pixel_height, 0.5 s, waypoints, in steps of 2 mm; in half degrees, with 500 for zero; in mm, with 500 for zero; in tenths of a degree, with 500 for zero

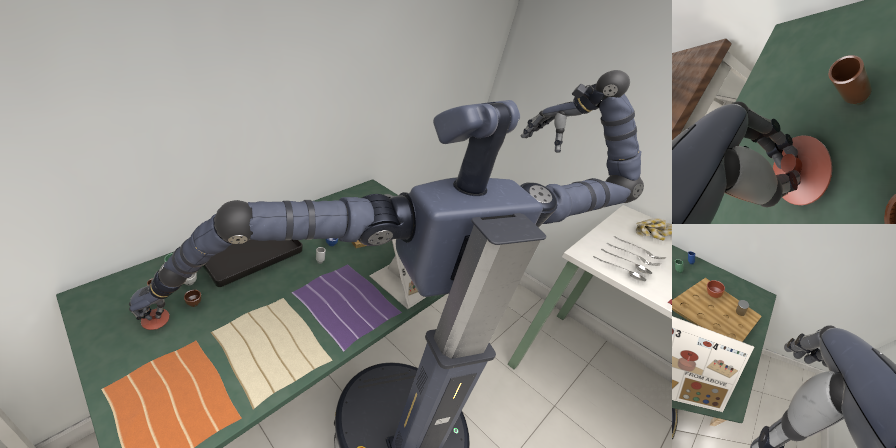R 659 438 1076, -11 99 -9, -47 3 88, 96, tips 15 -12 123, 21 106 124, 4 106 125, -13 107 122, -28 104 102. L -486 926 745, 0 100 0, 100 0 -3, 10, tips 15 -32 124, 24 -59 125, 6 -54 125, -10 -41 58, -21 -40 53. Base. Camera 1760, 4 59 80, 100 -7 0

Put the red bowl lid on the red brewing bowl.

R540141661500501500500t500500500i500500500 L150298452500501500490t501487496i499507498m499506497r499497498l500498498 B500500500
